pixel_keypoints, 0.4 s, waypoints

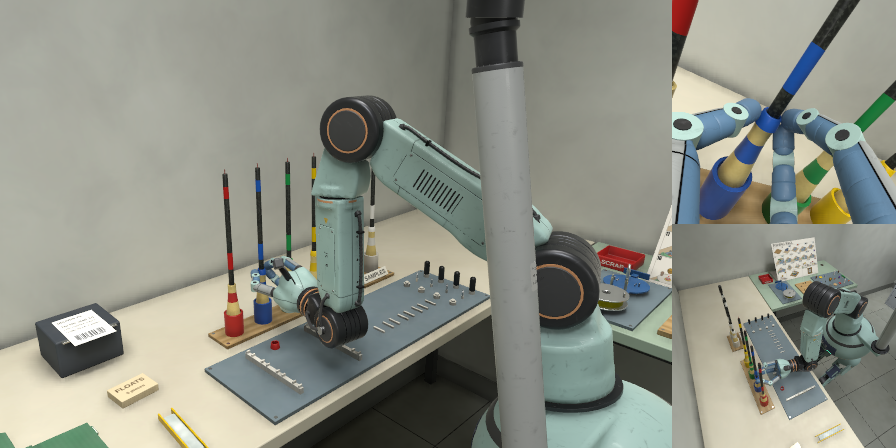R -142 98 1191, -60 -32 73, 80 -22 56, 13, tips 0 -29 147, 7 2 148, -7 3 148. Base. Camera 603, 1 -94 -33

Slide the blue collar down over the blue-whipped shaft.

R469607489420579479451565499t500488500i522514499m479512499 B500500500
